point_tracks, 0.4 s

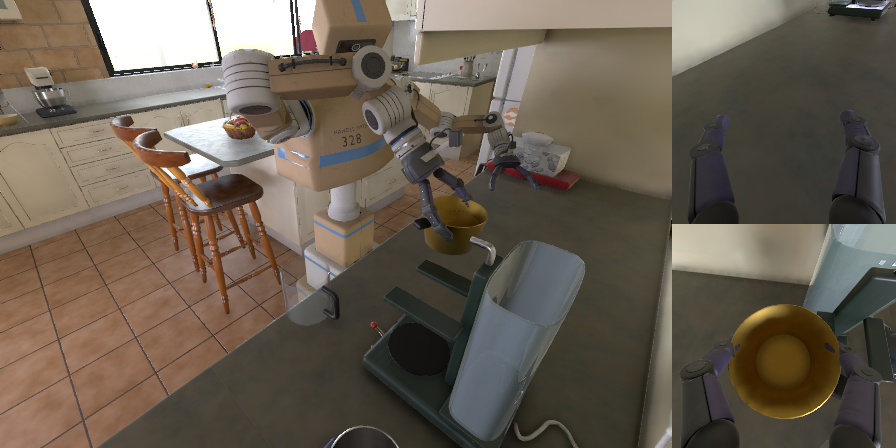R 222 -10 561, 56 83 0, -63 43 -64, 97, tips 0 -57 146, 0 57 146. L 624 -131 1088, -3 86 -51, -100 2 10, 126, tips 0 75 146, 0 -74 147. Camera 562, -3 -84 -54
0: (421.0, 162.5, 0.560)
1: (469.5, 205.0, 0.598)
2: (444.8, 232.2, 0.523)
3: (0.000, -0.057, 0.146)
4: (0.000, 0.057, 0.146)
10: (504.8, 159.6, 1.149)
11: (491.5, 186.1, 1.094)
12: (535.2, 184.9, 1.081)
13: (0.000, 0.075, 0.146)
14: (0.000, -0.074, 0.147)

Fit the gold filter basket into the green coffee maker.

0: (406.4, 170.1, 0.510)
1: (459.1, 220.4, 0.537)
2: (428.5, 246.7, 0.477)
3: (0.000, -0.040, 0.147)
4: (0.000, 0.024, 0.145)
10: (504.8, 159.6, 1.148)
11: (491.5, 186.2, 1.094)
12: (535.3, 184.9, 1.080)
